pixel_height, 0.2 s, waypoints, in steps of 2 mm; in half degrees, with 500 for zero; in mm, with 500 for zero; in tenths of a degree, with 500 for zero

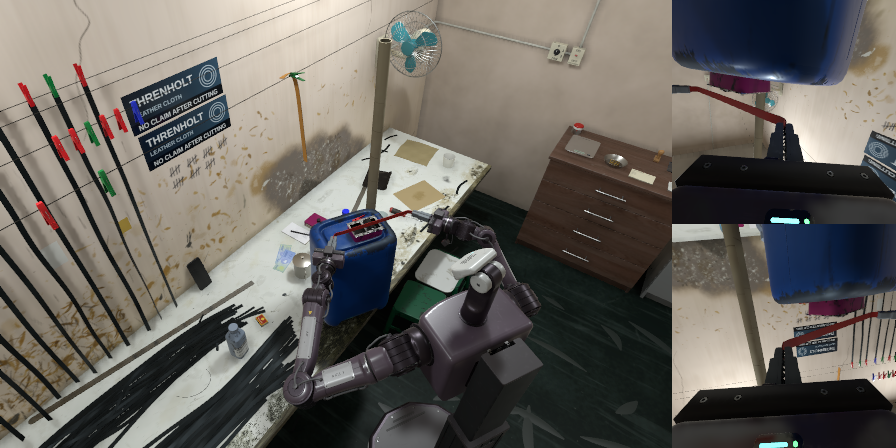R 331 1166 1283, -87 4 50, -50 -3 -86, 2. L 2 1164 1129, 17 4 99, -99 3 17, 2. Base. Camera 1706, 1 69 72, 100 -1 0

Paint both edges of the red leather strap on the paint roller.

R413213265500501499499 L331240265499499500498 B500500500
